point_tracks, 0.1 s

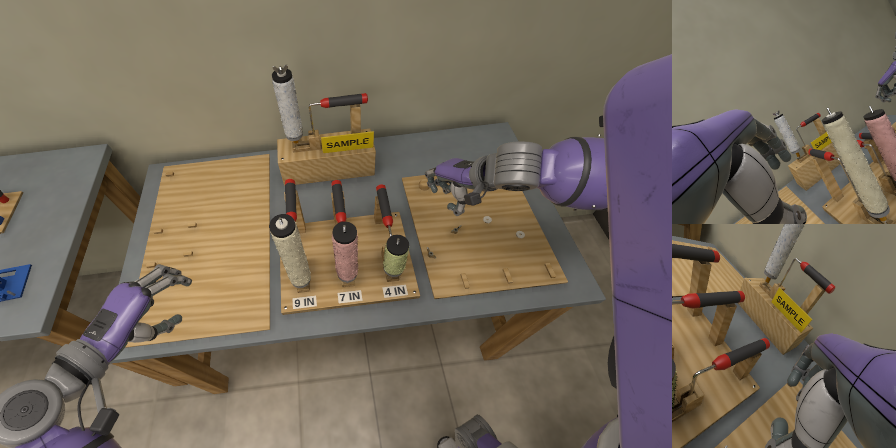R 238 -52 789, 1 57 82, -50 -71 50, 24, tips 17 19 106, 17 74 107, 7 43 74, -10 40 66. L -266 129 591, 36 1 93, -17 98 6, 51, tips 15 -14 124, 24 -80 125, 6 -79 125, -10 -40 66. Base. Camera 861, -6 -54 -84
0: (455.2, 161.9, 0.690)
1: (447.4, 206.6, 0.778)
2: (434.6, 193.2, 0.800)
3: (0.017, 0.019, 0.106)
4: (0.017, 0.074, 0.107)
5: (0.007, 0.043, 0.074)
6: (-0.010, 0.040, 0.066)
10: (107.9, 317.0, 0.479)
11: (173.6, 319.9, 0.593)
12: (179.5, 279.0, 0.589)
13: (0.015, -0.014, 0.124)
14: (0.024, -0.080, 0.125)
15: (0.006, -0.079, 0.125)
16: (-0.010, -0.040, 0.066)
base: (0.000, 0.000, 0.000)

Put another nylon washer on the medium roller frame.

0: (473.2, 166.1, 0.729)
1: (464.2, 208.3, 0.817)
2: (451.6, 195.2, 0.839)
6: (-0.010, 0.040, 0.065)
10: (108.0, 316.9, 0.479)
11: (173.6, 319.9, 0.593)
12: (179.6, 279.0, 0.589)
